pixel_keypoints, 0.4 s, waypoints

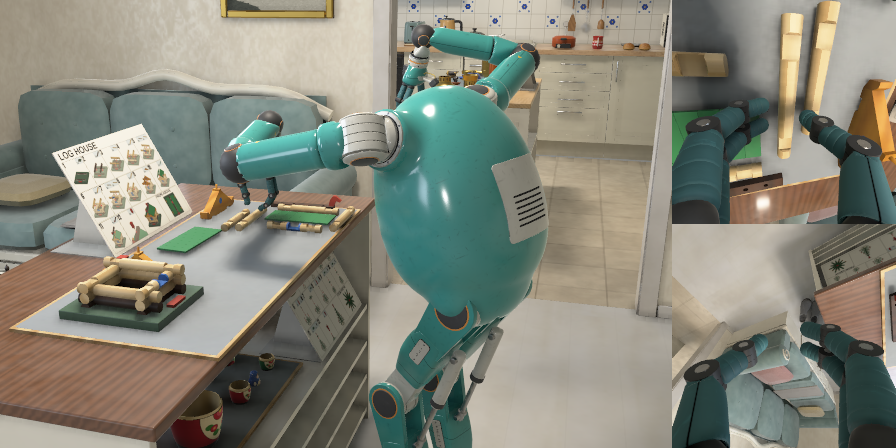R 227 -353 2383, -12 83 55, -67 34 -66, 32, tips 0 -25 145, 12 24 147, -12 24 147. L -228 -62 2192, -20 91 36, -93 -29 21, 30, tips 0 24 146, 12 -23 147, -12 -23 147. Base. Camera 669, -1 -95 -30

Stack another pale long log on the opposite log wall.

R579274500576325499568330501t500500500i500500500m500500500 L426408501411464501427471501t500500500i500500500m500500500 B500500500
